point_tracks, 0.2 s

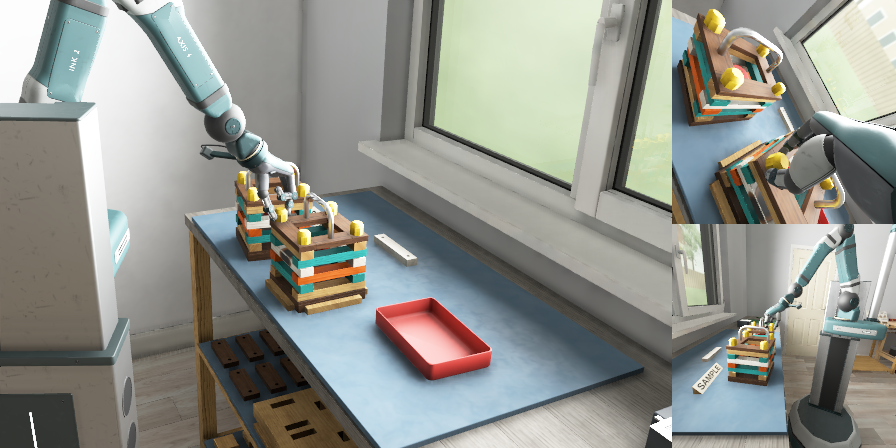R -115 -25 1455, 13 96 27, 68 -28 68, 11, tips 17 28 124, 16 66 125, 7 43 70. Base. Camera 714, 3 -92 -38
0: (270.7, 153.7, 1.423)
1: (273.8, 212.9, 1.444)
2: (285.0, 208.9, 1.465)
3: (0.017, 0.028, 0.124)
4: (0.016, 0.066, 0.125)
5: (0.007, 0.043, 0.070)
base: (0.000, 0.000, 0.000)

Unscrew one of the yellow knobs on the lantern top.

0: (267.9, 153.7, 1.427)
1: (274.1, 212.9, 1.443)
2: (285.1, 208.4, 1.468)
3: (0.016, 0.026, 0.124)
4: (0.015, 0.066, 0.124)
5: (0.007, 0.043, 0.072)
